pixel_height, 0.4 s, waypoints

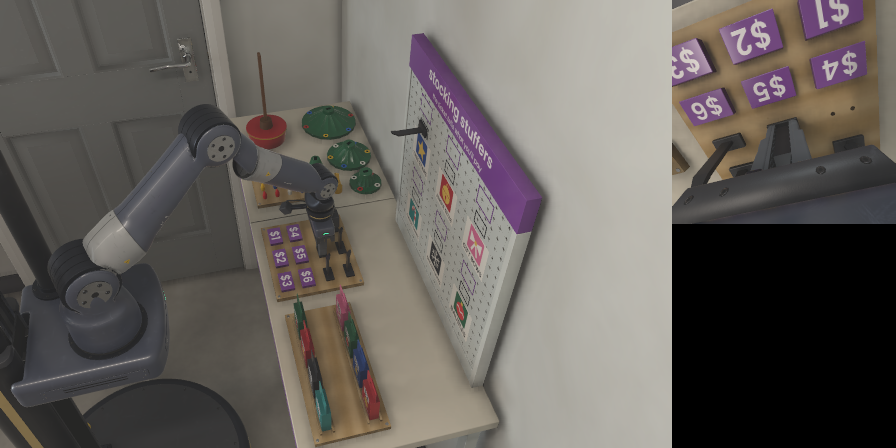R -44 1159 1074, 0 100 0, -24 0 97, 17. Base. Camera 1177, 0 71 71, 100 0 0

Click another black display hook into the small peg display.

R320245022500500499484 B500500500
